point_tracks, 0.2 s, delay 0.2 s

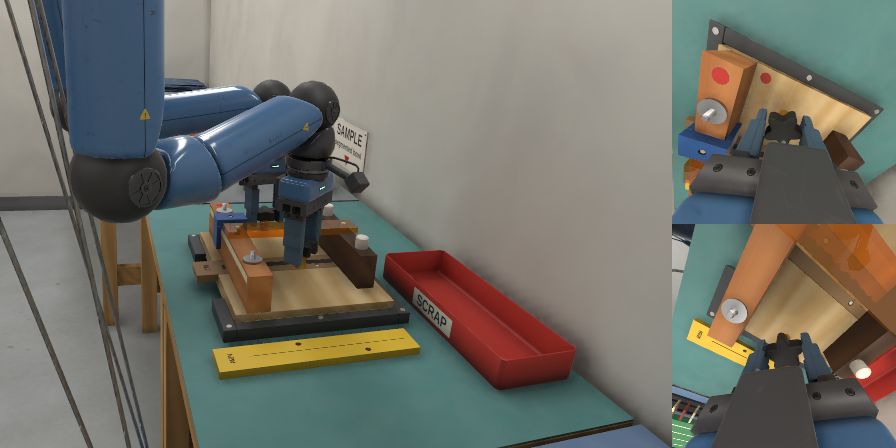R -54 42 914, -10 94 33, 39 -27 88, 47. L -138 -14 1133, -10 94 33, 81 -12 57, 48. Base. Camera 1326, 10 -94 -33
0: (306.6, 175.6, 0.875)
1: (290.7, 256.5, 0.885)
2: (309.5, 243.2, 0.944)
10: (267.7, 155.4, 1.094)
11: (279.1, 214.0, 1.153)
12: (248.4, 217.8, 1.114)
base: (0.000, 0.000, 0.000)

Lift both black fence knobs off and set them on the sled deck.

0: (306.9, 204.3, 0.890)
1: (293.4, 281.8, 0.907)
2: (308.2, 270.1, 0.954)
10: (267.3, 165.5, 1.100)
11: (275.3, 223.5, 1.155)
12: (251.1, 226.7, 1.124)
